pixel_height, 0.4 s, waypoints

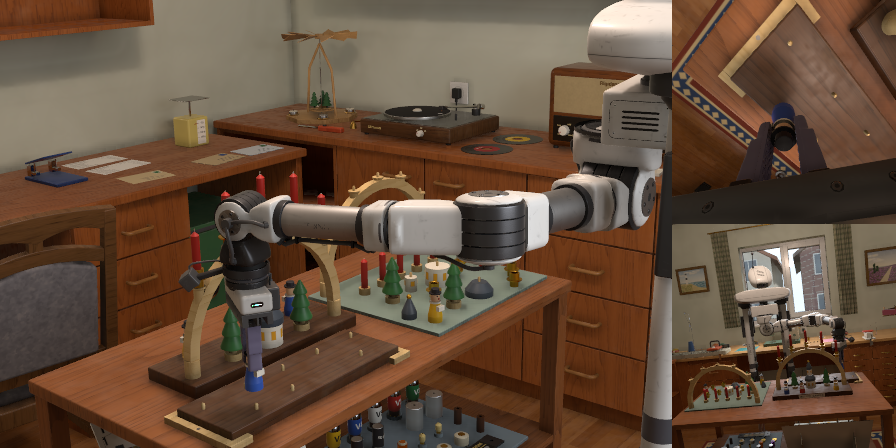R -144 600 1343, 1 100 0, -32 0 95, 23. Base. Camera 706, -1 28 96, 100 3 0

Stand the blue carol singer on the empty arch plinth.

R253376078501500500477 B499500500
